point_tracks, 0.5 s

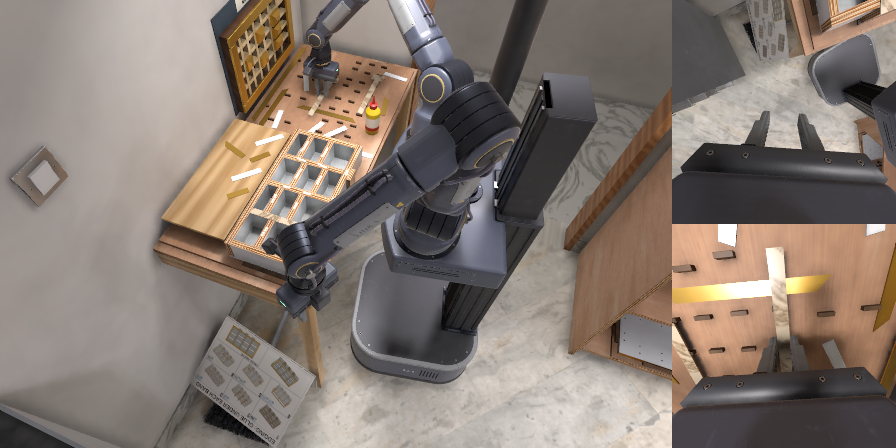R -47 -459 1557, 2 56 83, -93 -30 22, 17. L -49 166 889, 2 56 83, 72 -58 37, 40. Base. Camera 1879, -2 -56 -83
0: (320.0, 61.7, 1.458)
1: (326.4, 92.6, 1.552)
2: (316.6, 90.1, 1.561)
10: (305.9, 279.0, 0.789)
11: (321.4, 296.8, 0.900)
12: (299.0, 316.3, 0.877)
base: (0.000, 0.000, 0.000)

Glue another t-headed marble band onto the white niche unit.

0: (319.5, 54.1, 1.433)
1: (325.4, 85.9, 1.528)
2: (316.8, 83.7, 1.535)
10: (305.8, 279.0, 0.789)
11: (321.3, 296.8, 0.900)
12: (298.9, 316.3, 0.877)
